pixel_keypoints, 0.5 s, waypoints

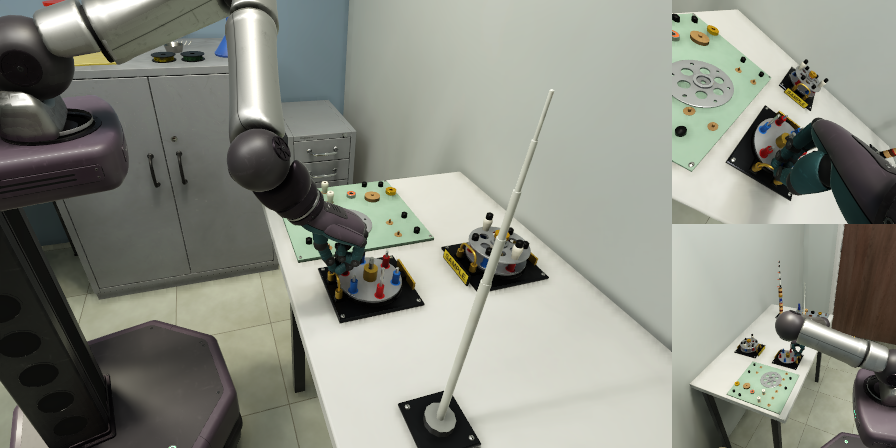R 2 67 657, -3 82 57, 95 -14 26, 0, tips 15 41 124, 23 49 125, 6 48 123, -10 42 61, -21 40 55. Base. Camera 486, 4 -82 -57

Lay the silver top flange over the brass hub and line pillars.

R509405495497504499509500503t501510497i499497499m500497500r500500500l500501500 B500501500
